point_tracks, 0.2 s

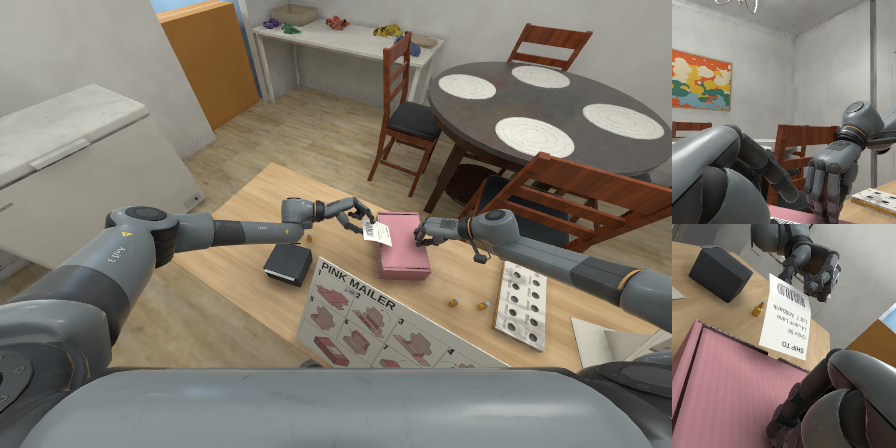R 281 63 735, -16 50 85, -87 -49 12, 0, tips 15 48 121, 24 53 125, 6 52 124, -13 52 121. L 92 1 684, 75 60 27, -64 76 9, 15, tips 17 -23 124, 25 -65 125, 6 -44 75, -13 -40 66. Base. Head 0 54. Camera 722, 0 -58 -81
0: (441.6, 224.1, 0.632)
1: (423.5, 243.7, 0.733)
2: (417.9, 240.6, 0.736)
3: (0.015, 0.048, 0.121)
4: (0.024, 0.053, 0.125)
5: (0.006, 0.052, 0.124)
6: (-0.013, 0.052, 0.121)
10: (335.5, 198.6, 0.652)
11: (361.4, 227.7, 0.686)
12: (368.8, 218.9, 0.683)
13: (0.017, -0.023, 0.124)
14: (0.025, -0.065, 0.125)
15: (0.006, -0.044, 0.075)
16: (-0.013, -0.040, 0.066)
base: (0.000, 0.000, 0.000)
head: (0.000, 0.950)

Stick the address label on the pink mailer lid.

0: (441.3, 225.5, 0.638)
1: (423.6, 245.0, 0.738)
2: (418.1, 242.0, 0.741)
3: (0.020, 0.071, 0.109)
4: (0.022, 0.034, 0.116)
5: (0.006, 0.044, 0.120)
10: (336.0, 198.4, 0.654)
11: (361.8, 227.3, 0.688)
12: (369.2, 218.8, 0.685)
13: (0.017, -0.024, 0.124)
base: (0.000, 0.000, 0.001)
head: (-0.001, 0.949)
